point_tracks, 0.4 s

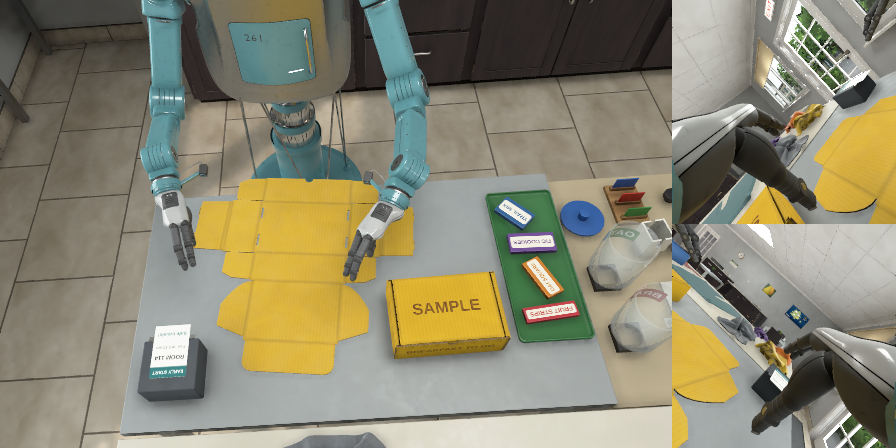R -320 61 1195, 20 90 38, 19 34 -92, 96, tips 15 -12 123, 21 106 124, 4 106 125. L 52 81 1159, -24 87 43, 42 -30 85, 96, tips 15 12 123, 21 -106 124, 4 -106 125. Base. Camera 1950, -5 -53 -84
0: (172.5, 200.5, 1.149)
1: (191.2, 240.8, 1.248)
2: (188.3, 261.3, 1.141)
3: (0.015, -0.012, 0.123)
4: (0.021, 0.106, 0.124)
5: (0.004, 0.106, 0.125)
10: (374.7, 211.5, 1.108)
11: (369.4, 251.6, 1.208)
12: (348.5, 271.2, 1.109)
13: (0.015, 0.012, 0.123)
14: (0.021, -0.106, 0.124)
15: (0.004, -0.106, 0.125)
base: (0.000, 0.000, 0.000)

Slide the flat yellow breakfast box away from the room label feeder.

0: (193.7, 209.6, 1.214)
1: (210.1, 247.1, 1.313)
2: (210.1, 266.8, 1.206)
10: (385.7, 216.4, 1.178)
11: (380.2, 254.1, 1.278)
12: (362.2, 273.1, 1.178)
